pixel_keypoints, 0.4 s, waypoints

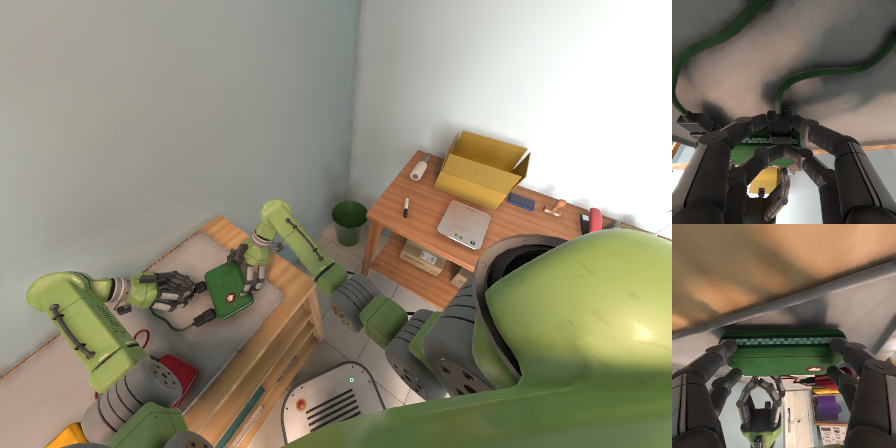R -296 163 701, -53 76 38, 56 65 -51, 104, tips 19 -60 147, 18 59 146, -18 59 146, -18 -59 146. L -454 199 686, 49 23 84, -56 -65 51, 21, tips 19 13 146, 18 -24 147, -18 -5 143, -18 5 143. Base. Head -22 52. Camera 707, 0 -62 -79

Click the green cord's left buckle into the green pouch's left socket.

R417537498397558492409600500t499501500i500500500m500500500r500500500 L310591511356587504358596515t499474486i500540481m500524485r500476485 B500500500
